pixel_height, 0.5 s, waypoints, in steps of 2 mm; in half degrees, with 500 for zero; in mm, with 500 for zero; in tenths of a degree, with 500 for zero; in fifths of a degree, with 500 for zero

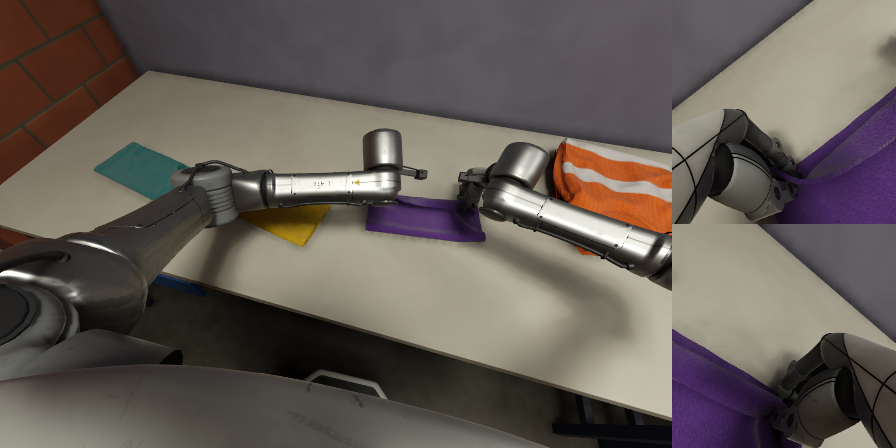R 342 587 469, -2 99 -12, 21 12 97, 0, tips 18 45 133, 26 61 136, 6 60 135, -11 56 131. L 123 586 503, -2 99 -12, -21 -12 -97, 0, tips 19 -50 132, 28 -61 136, 6 -58 134, -11 -55 131. Base. Head 12 55. Camera 1434, 0 82 57, 100 0 0

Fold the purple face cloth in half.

R463199424500500500516t499488501i498506500m500507501r500511500 L381192424500500500513t498515503i497495499m500492501r500489500 B500500500 E500500
